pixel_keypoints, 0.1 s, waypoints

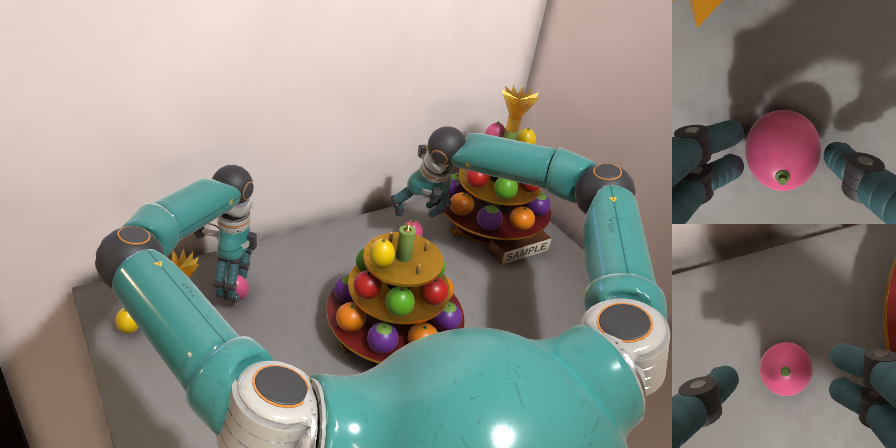R 174 -32 1498, -15 49 86, 97 -10 22, 55, tips 0 -37 146, 12 36 147, -12 36 147. L -196 117 1359, -6 79 61, 27 -57 77, 48, tips 0 33 145, 12 -32 146, -12 -32 146. Base. Camera 967, 6 -79 -61

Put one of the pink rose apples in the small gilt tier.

R593431500561479499596473501t500500500i500500500m500500500 L398519502406575500394605503t500497500i500502500m500503500 B500500500
